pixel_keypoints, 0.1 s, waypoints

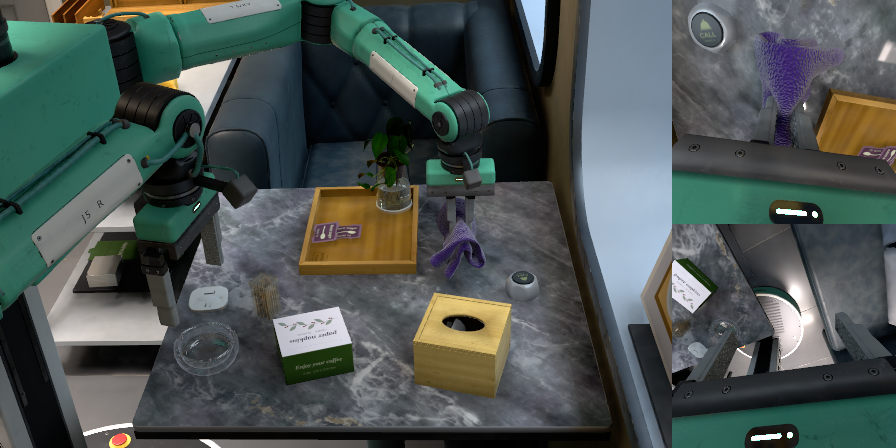R -166 69 1032, 8 84 53, -31 52 -79, 110. L 214 4 1531, 8 84 53, -99 2 12, 16. Camera 1683, -8 -84 -53

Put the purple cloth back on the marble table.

R339454500 L617403496609494496626494497
